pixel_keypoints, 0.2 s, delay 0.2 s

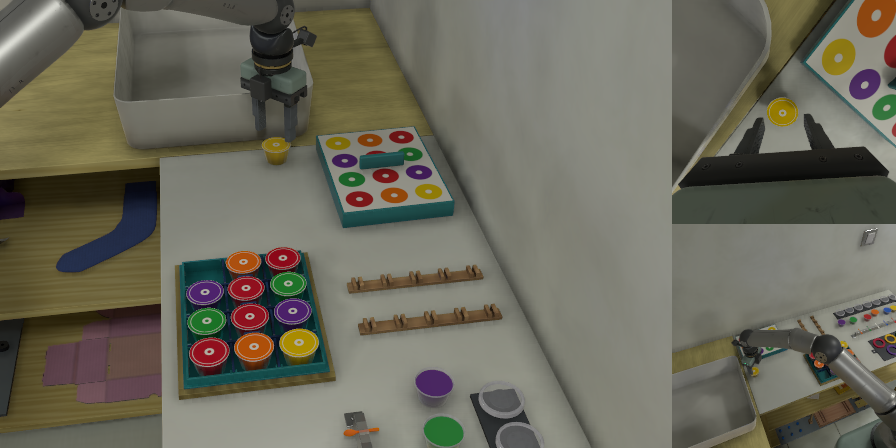R -108 -170 1508, -1 80 60, 82 36 -46, 56. Camera 843, 1 -80 -60

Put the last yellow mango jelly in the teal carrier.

R437271505423352505456371505
